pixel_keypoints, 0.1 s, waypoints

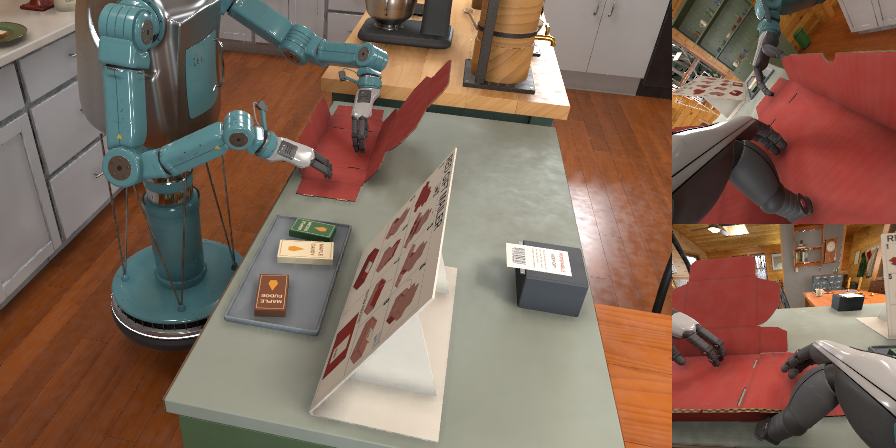R -60 -143 1481, 30 25 92, 88 29 -37, 76, tips 15 1 124, 21 92 125, 4 93 125. L 71 -227 1639, 6 85 53, 22 -53 82, 75, tips 15 -2 124, 21 -92 125, 4 -92 125. Base. Camera 739, 4 -83 -56

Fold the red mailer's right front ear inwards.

R471383497470403498507418495t500499500i500501500m500500500 L523318506528369508521392504t501502501i500498501m500500500 B500500500
